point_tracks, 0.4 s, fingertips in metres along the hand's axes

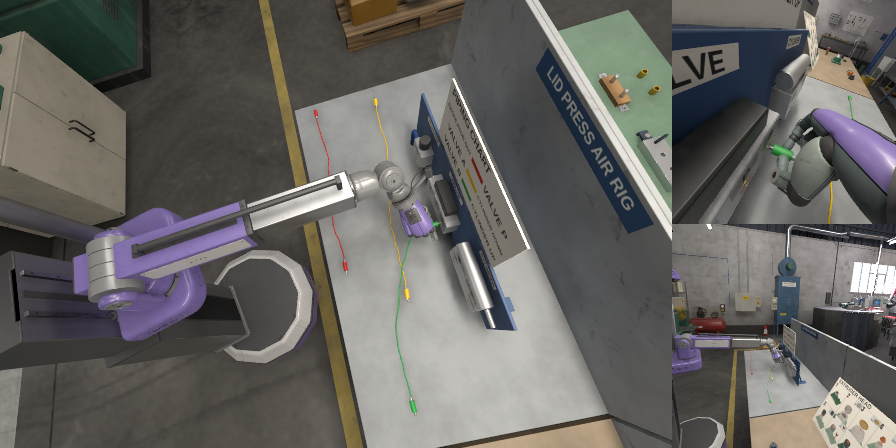R 280 6 914, 53 15 83, 25 91 -33, 0, tips 19 36 104, 19 59 104, 7 32 69, -8 28 64, -17 30 56. Base. Camera 980, -16 -30 -94
0: (418.0, 218.2, 0.814)
1: (429.6, 222.0, 0.917)
2: (431.9, 228.2, 0.910)
3 thumb: (0.019, 0.036, 0.104)
4 index: (0.019, 0.059, 0.104)
5 middle: (0.007, 0.032, 0.069)
6 ring: (-0.008, 0.028, 0.064)
7 little: (-0.017, 0.030, 0.056)
base: (0.000, 0.000, 0.000)

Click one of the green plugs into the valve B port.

0: (421.3, 217.0, 0.813)
1: (432.6, 220.9, 0.916)
2: (435.0, 227.2, 0.909)
3 thumb: (0.020, 0.051, 0.094)
4 index: (0.022, 0.044, 0.094)
5 middle: (0.007, 0.032, 0.070)
6 ring: (-0.008, 0.029, 0.062)
7 little: (-0.017, 0.031, 0.057)
